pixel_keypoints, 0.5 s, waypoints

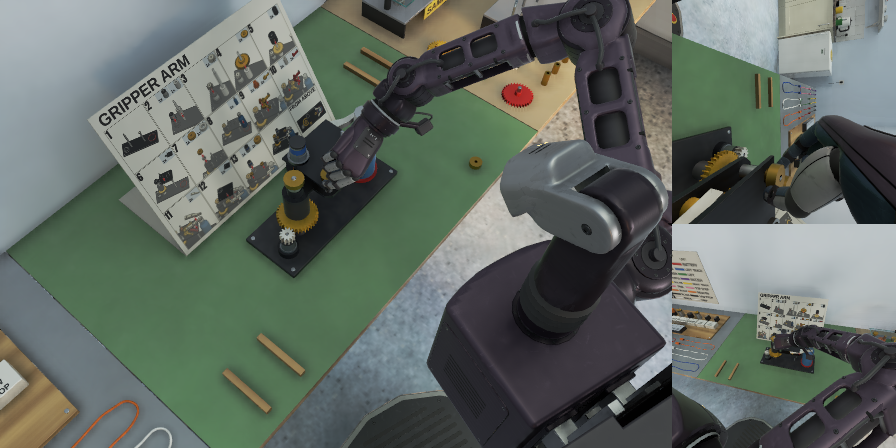R -10 -81 1050, -62 27 74, -26 82 -51, 10, tips 12 23 104, 13 55 105, 6 36 54, -8 34 49, -18 33 44. Base. Camera 1022, 0 -53 -85

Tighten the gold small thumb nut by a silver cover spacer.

R540392496495418497491432503t503522492i503479492m500501499r499502498l500501499 B500500499
